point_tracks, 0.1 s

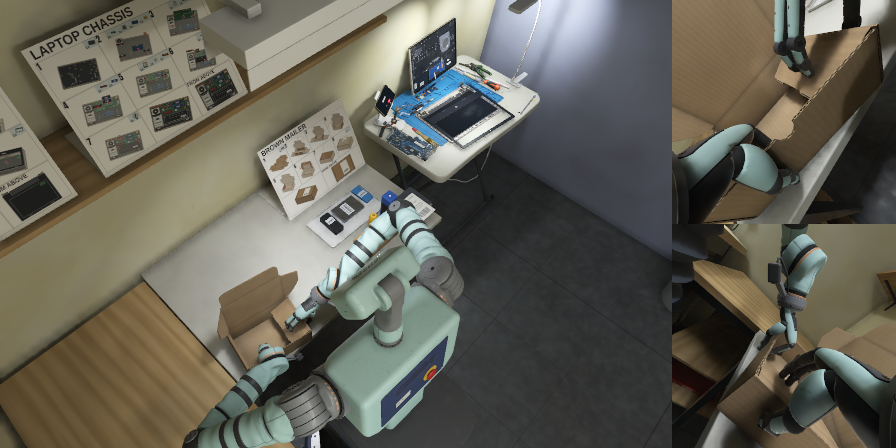R -117 324 1666, -24 67 70, -82 24 -52, 48, tips 12 10 105, 18 71 105, 4 69 105. L -207 436 1640, 6 66 75, 54 61 -58, 0, tips 13 -31 104, 17 -40 104, 2 -41 102. Base. Camera 1597, 1 -59 -81
0: (306.3, 302.9, 1.582)
1: (307.6, 320.6, 1.683)
2: (289.5, 327.7, 1.648)
3: (0.012, 0.010, 0.105)
4: (0.018, 0.071, 0.105)
5: (0.004, 0.069, 0.105)
10: (263.4, 342.6, 1.549)
11: (271.0, 363.5, 1.634)
12: (268.0, 358.6, 1.645)
13: (0.013, -0.031, 0.104)
14: (0.017, -0.040, 0.104)
15: (0.002, -0.041, 0.102)
base: (0.000, 0.000, 0.000)

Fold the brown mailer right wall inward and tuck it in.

0: (305.2, 303.4, 1.582)
1: (307.6, 320.9, 1.683)
2: (289.6, 328.1, 1.651)
3: (0.013, 0.010, 0.105)
4: (0.017, 0.069, 0.105)
10: (264.0, 344.0, 1.557)
11: (271.6, 365.1, 1.641)
12: (268.6, 360.2, 1.653)
13: (0.019, -0.072, 0.077)
14: (0.015, -0.016, 0.088)
15: (0.005, -0.033, 0.098)
